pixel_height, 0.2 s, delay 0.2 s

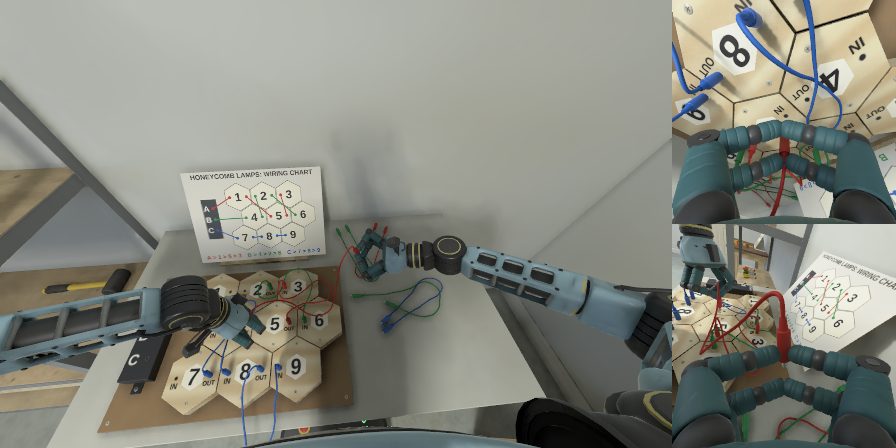R 47 487 329, -92 33 22, 13 -27 95, 5, tips 19 -10 108, 19 11 108, -19 5 107, -19 -5 107. L -213 573 186, 15 97 16, -77 1 64, 0, tips 19 3 110, 19 -7 110, -19 -8 108, -19 9 108. Base. Head -5 48. Camera 671, 0 74 67, 100 0 0

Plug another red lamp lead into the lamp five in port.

R354254184500500500495t500507495i500488491m500491492r500509492 L249322098t500494496i500510493m500506496r500494496 B500500500
